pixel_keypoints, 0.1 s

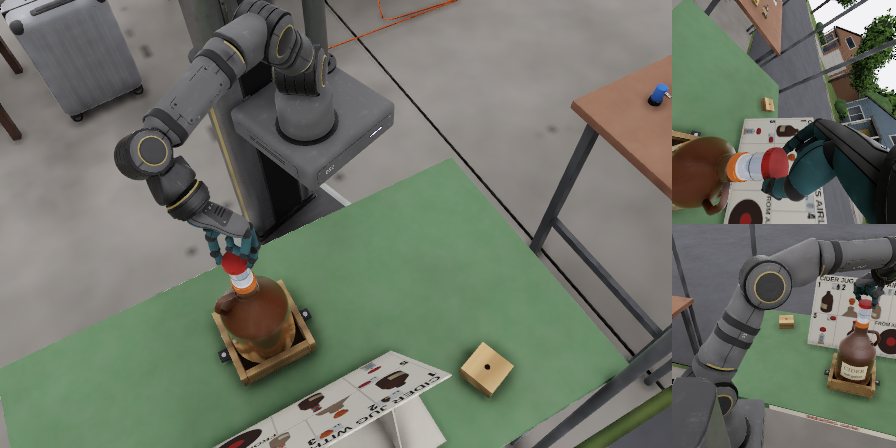R -157 56 874, -1 78 63, 98 12 -13, 23, tips 11 14 104, 12 62 105, 5 38 53. Base. Camera 1066, -5 -55 -84

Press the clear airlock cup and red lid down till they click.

R390460498391550497408554499t504529492i505473491m500500500 B500500500
